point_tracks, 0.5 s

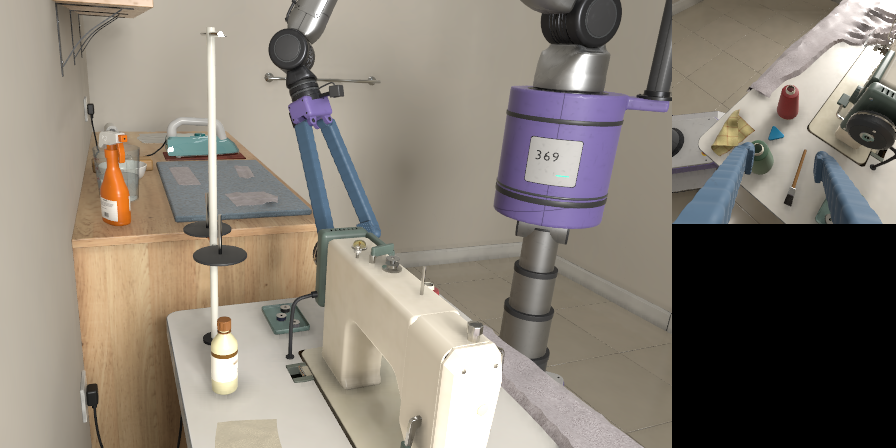R 33 29 1180, 31 95 0, -63 21 -75, 104. Camera 550, 5 -95 -31
0: (333.3, 182.8, 1.180)
1: (367.7, 230.4, 1.227)
2: (332.1, 243.5, 1.134)

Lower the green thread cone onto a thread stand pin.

0: (345.1, 183.8, 1.223)
1: (376.5, 230.3, 1.266)
2: (346.2, 241.8, 1.181)
